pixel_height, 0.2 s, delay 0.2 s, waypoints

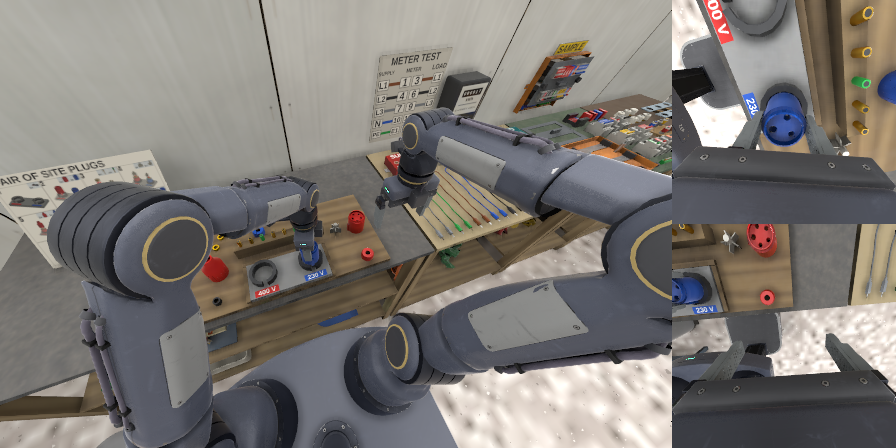R 159 427 362, 0 100 0, 94 0 34, 110. L -82 571 359, -1 100 0, -1 0 100, 54. Base. Camera 678, 0 78 62, 100 0 0

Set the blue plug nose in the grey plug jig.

R398215250500500500500 L308249099500500500490 B500500500
